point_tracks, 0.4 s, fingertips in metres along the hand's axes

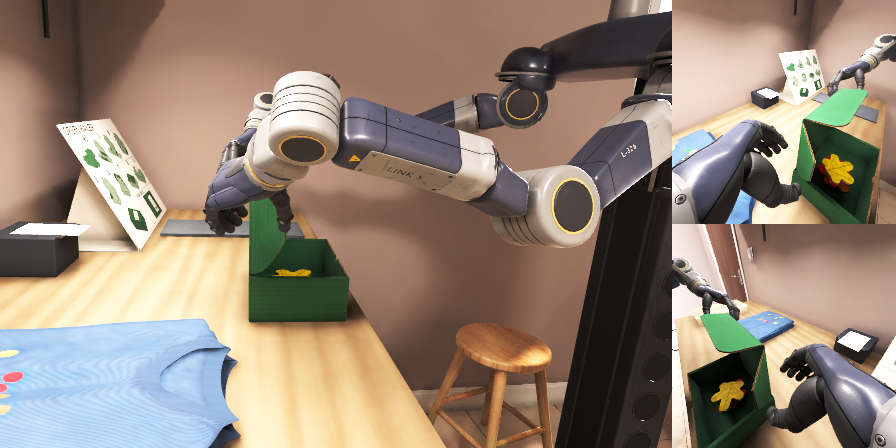R -166 -86 963, 33 89 -31, -72 2 -69, 54, tips 15 13 124, 21 82 126, 4 81 125, -13 82 122, -28 84 109. L -104 -8 654, 12 62 78, 92 23 -32, 54, tips 15 -12 124, 21 -81 126, 4 -81 125, -12 -82 122, -28 -84 109. Base. Camera 331, 7 -97 -23
0: (237.8, 131.7, 1.001)
1: (268.2, 181.5, 0.989)
2: (237.5, 180.1, 0.938)
3 thumb: (0.015, 0.013, 0.124)
4 index: (0.021, 0.082, 0.126)
5 middle: (0.004, 0.081, 0.125)
6 ring: (-0.013, 0.082, 0.122)
7 little: (-0.028, 0.084, 0.109)
10: (235.4, 153.7, 0.561)
11: (283.6, 223.3, 0.643)
12: (237.0, 211.4, 0.666)
13 thumb: (0.015, -0.012, 0.124)
14 index: (0.021, -0.081, 0.126)
15 middle: (0.004, -0.081, 0.125)
16 ring: (-0.012, -0.082, 0.122)
17 little: (-0.028, -0.084, 0.109)
base: (0.000, 0.000, 0.000)

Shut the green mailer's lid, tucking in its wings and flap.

0: (238.0, 136.8, 0.973)
1: (274.5, 181.9, 0.948)
2: (241.1, 183.1, 0.901)
3 thumb: (0.015, 0.012, 0.124)
4 index: (0.021, 0.081, 0.125)
6 ring: (-0.013, 0.083, 0.121)
10: (236.7, 158.4, 0.593)
11: (288.1, 212.6, 0.685)
12: (241.9, 206.1, 0.705)
13 thumb: (0.015, -0.012, 0.125)
14 index: (0.021, -0.082, 0.126)
